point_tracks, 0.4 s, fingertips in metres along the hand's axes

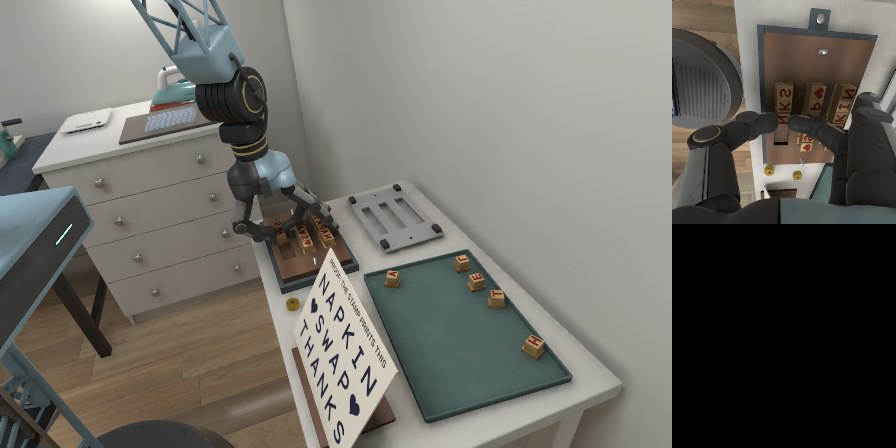R -108 16 805, 19 78 60, 93 -34 15, 10, tips 0 -19 158, 30 102 174, 0 14 160, -30 98 175. Base. Camera 502, -12 -82 -57
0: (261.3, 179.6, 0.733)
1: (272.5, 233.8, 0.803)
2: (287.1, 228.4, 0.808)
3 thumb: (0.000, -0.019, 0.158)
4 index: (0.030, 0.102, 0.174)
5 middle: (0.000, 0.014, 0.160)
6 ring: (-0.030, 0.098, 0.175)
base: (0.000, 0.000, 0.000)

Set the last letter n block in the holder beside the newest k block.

0: (265.5, 180.1, 0.737)
1: (275.9, 233.7, 0.807)
2: (285.7, 230.5, 0.810)
3 thumb: (0.000, -0.013, 0.154)
4 index: (0.030, 0.108, 0.170)
5 middle: (0.000, 0.003, 0.154)
6 ring: (-0.030, 0.098, 0.176)
